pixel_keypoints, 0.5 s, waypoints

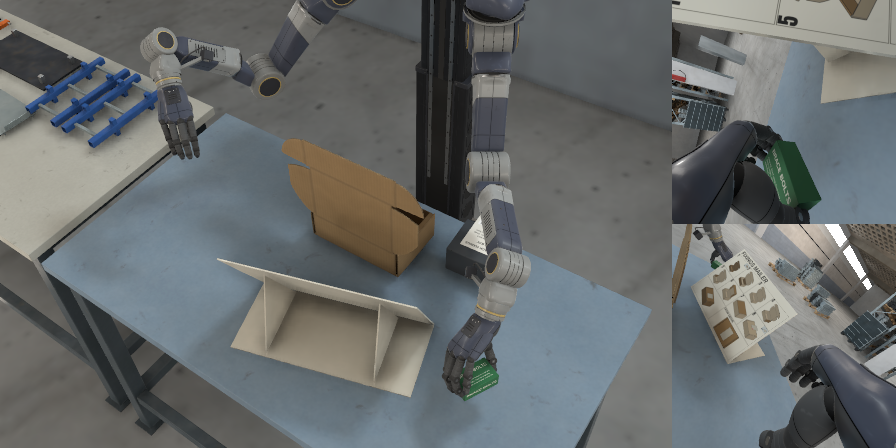R -335 -185 1772, 14 82 55, 25 51 -82, 70, tips 15 4 124, 21 89 126, 4 89 126, -13 89 122, -27 88 110. L 275 304 1523, 26 88 40, 89 -38 26, 74, tips 15 -3 125, 21 -92 125, 4 -92 125, -12 -92 121, -28 -89 109. Base. Camera 2284, -7 -67 -74

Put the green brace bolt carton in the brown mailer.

R346306500356363501361390498t500500500i500500500m500500500r500500500l499503499 L627647500654709499622734501t499466496i499519499m500510499r500505500l500501500 B396540501
